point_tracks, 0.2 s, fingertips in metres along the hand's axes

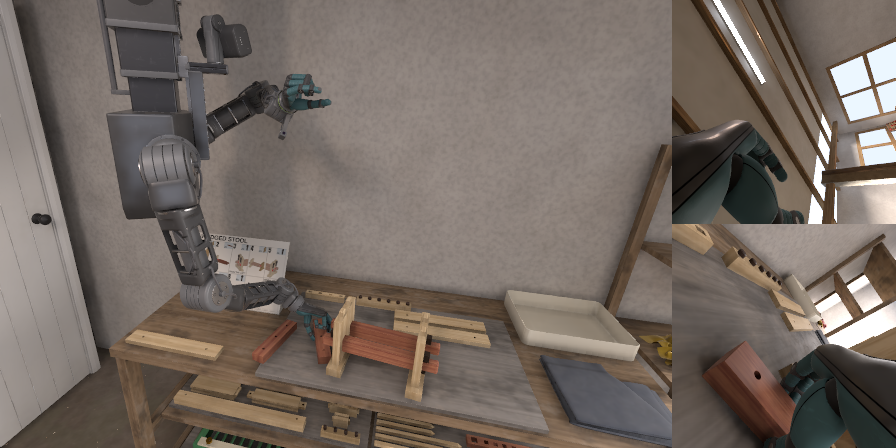R -55 404 1240, 22 98 2, 97 -22 14, 39, tips 15 19 124, 24 73 125, 7 74 125, -10 41 58. L -36 -305 815, 88 19 -43, 39 19 90, 22, tips 16 -21 124, 15 -72 125, 7 -43 74, -10 -40 66. Base. Camera 842, 4 -94 -34
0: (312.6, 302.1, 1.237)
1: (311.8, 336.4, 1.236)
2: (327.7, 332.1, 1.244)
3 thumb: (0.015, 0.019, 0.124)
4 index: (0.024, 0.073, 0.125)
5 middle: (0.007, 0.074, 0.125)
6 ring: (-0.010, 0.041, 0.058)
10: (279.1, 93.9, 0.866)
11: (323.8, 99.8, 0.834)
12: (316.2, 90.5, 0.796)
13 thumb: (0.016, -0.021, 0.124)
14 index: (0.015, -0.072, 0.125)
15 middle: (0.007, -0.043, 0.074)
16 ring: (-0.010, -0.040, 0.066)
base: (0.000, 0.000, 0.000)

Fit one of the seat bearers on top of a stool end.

0: (312.4, 302.0, 1.238)
1: (313.6, 335.7, 1.238)
2: (325.5, 332.4, 1.244)
3 thumb: (0.017, 0.042, 0.119)
4 index: (0.022, 0.061, 0.124)
5 middle: (0.006, 0.063, 0.122)
6 ring: (-0.010, 0.042, 0.056)
10: (279.1, 94.0, 0.866)
11: (323.7, 99.8, 0.834)
12: (316.1, 90.5, 0.796)
